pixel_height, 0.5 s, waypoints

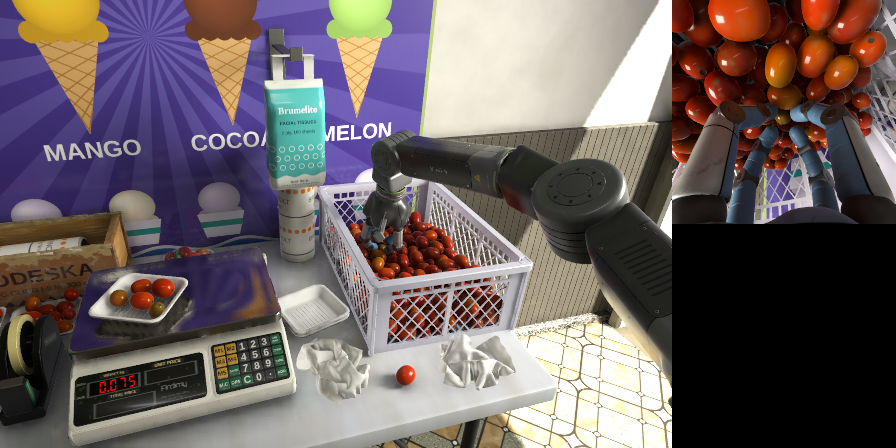R 112 516 874, -2 96 30, -50 -27 82, 25, tips 0 -21 147, 19 2 146, 0 20 146, -20 0 146. Camera 581, 1 47 88, 100 -1 0

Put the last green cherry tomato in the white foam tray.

R381246055500500500501t500500500i503497501m500500500r500500500
